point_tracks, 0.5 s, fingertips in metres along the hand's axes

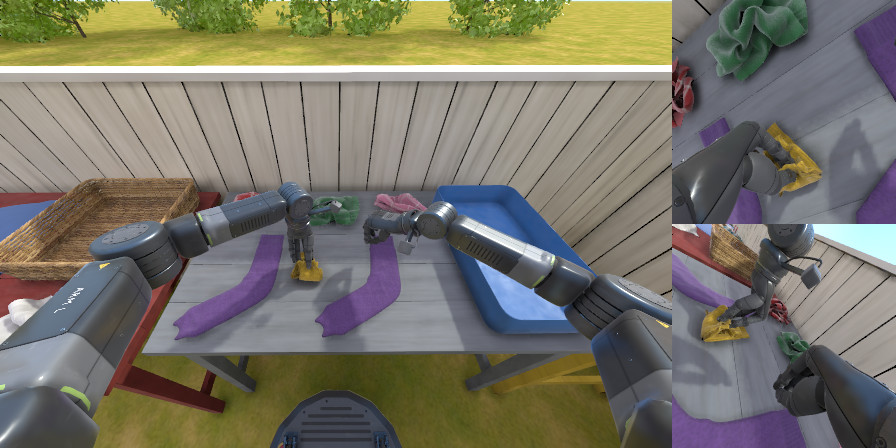R 103 49 681, -19 58 80, -76 -60 25, 0, tips 14 43 123, 22 51 126, 4 50 126, -13 51 122, -27 53 110. L -82 116 678, 7 98 16, 11 16 -98, 3, tips 15 -33 126, 22 -50 126, 9 -51 126, -13 -47 122, -27 -49 110. Base. Head 0 43. Camera 1386, 0 -70 -71
0: (383.3, 215.4, 0.585)
1: (371.6, 241.2, 0.678)
2: (366.3, 237.1, 0.683)
3 thumb: (0.014, 0.043, 0.123)
4 index: (0.022, 0.051, 0.126)
5 middle: (0.004, 0.050, 0.126)
6 ring: (-0.013, 0.051, 0.122)
7 little: (-0.027, 0.053, 0.110)
10: (304.0, 222.3, 0.658)
11: (307.8, 262.6, 0.666)
12: (307.8, 260.2, 0.689)
13 thumb: (0.015, -0.033, 0.126)
14 index: (0.022, -0.050, 0.126)
15 middle: (0.009, -0.051, 0.126)
16 ring: (-0.013, -0.047, 0.122)
17 little: (-0.027, -0.049, 0.110)
base: (0.000, 0.000, 0.000)
head: (-0.001, 0.751)

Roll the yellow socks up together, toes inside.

0: (383.3, 215.4, 0.586)
1: (371.7, 241.2, 0.679)
2: (366.3, 237.1, 0.684)
3 thumb: (0.014, 0.045, 0.122)
4 index: (0.021, 0.048, 0.125)
5 middle: (0.004, 0.050, 0.125)
10: (303.4, 223.2, 0.653)
11: (309.3, 262.9, 0.668)
12: (308.9, 260.6, 0.687)
13 thumb: (0.020, -0.073, 0.106)
14 index: (0.018, -0.028, 0.115)
15 middle: (0.005, -0.039, 0.120)
